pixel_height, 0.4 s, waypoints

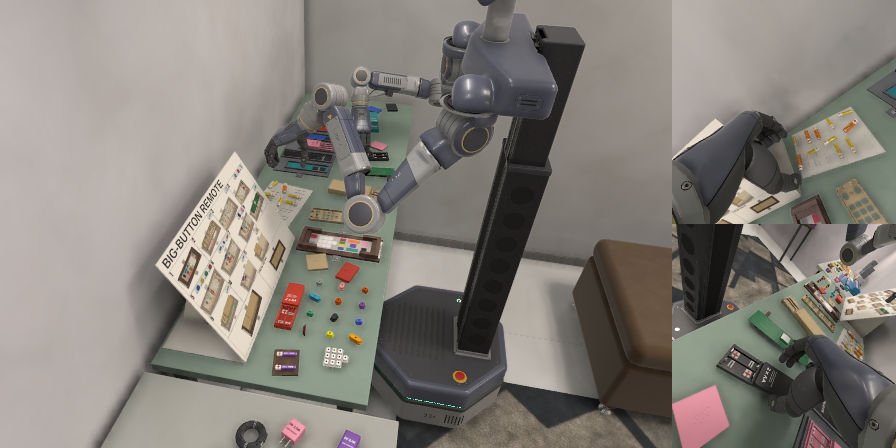R 123 870 1499, -1 100 0, 4 0 -100, 53, tips 15 13 124, 24 80 125, 6 81 125, -10 40 66, -22 39 60. L -107 715 1144, 0 100 -1, 98 0 -19, 60, tips 15 -9 124, 21 -84 126, 4 -84 125, -12 -85 122, -28 -87 109. Base. Camera 915, 2 63 77, 100 -3 0

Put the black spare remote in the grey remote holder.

R362152023501500500499t500500500i500500500m500500500r500500500l500500500 L288160200500500500501t500500500m500500500r500500500 B500500500
